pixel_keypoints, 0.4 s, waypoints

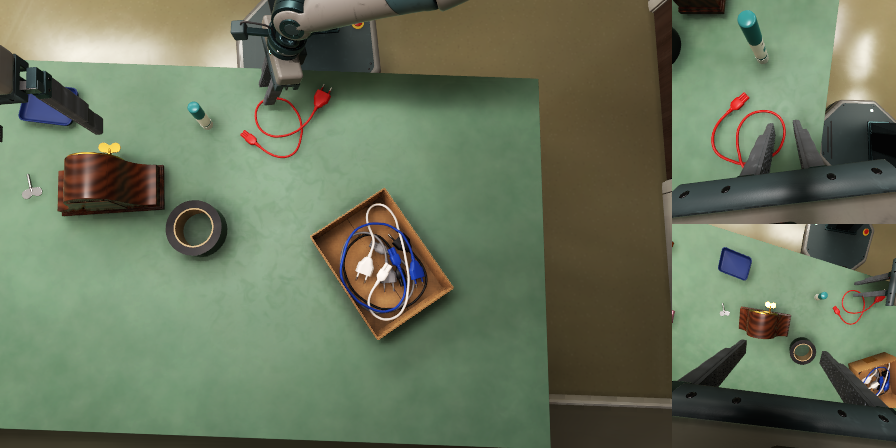R -400 -132 576, 0 14 99, 100 -8 1, 128. L -150 -290 919, -33 22 92, -25 -96 13, 32. Camera 906, 0 -14 -99

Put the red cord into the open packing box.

R139294500156361500263348500 L445264526431293523436324523
